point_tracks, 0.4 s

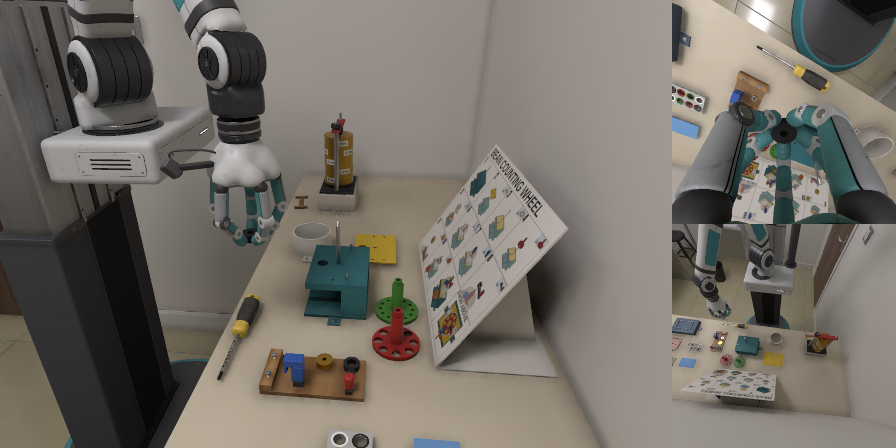R -134 14 675, 1 90 43, 53 -37 76, 23, tips 0 -19 145, 18 -6 145, 11 15 145, -12 16 145, -18 -5 145. Base. Camera 525, -1 -90 -44
0: (241.5, 157.6, 0.623)
1: (239.6, 237.6, 0.659)
2: (258.3, 227.1, 0.691)
3: (0.000, -0.019, 0.145)
4: (0.018, -0.006, 0.145)
5: (0.011, 0.015, 0.145)
6: (-0.012, 0.016, 0.145)
7: (-0.018, -0.005, 0.145)
base: (0.000, 0.000, 0.000)

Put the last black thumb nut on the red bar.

0: (266.3, 116.4, 0.705)
1: (268.0, 188.4, 0.745)
2: (274.8, 182.9, 0.769)
3: (0.000, -0.003, 0.136)
4: (-0.002, 0.002, 0.132)
5: (-0.004, -0.005, 0.130)
6: (0.002, -0.002, 0.131)
7: (0.004, 0.000, 0.132)
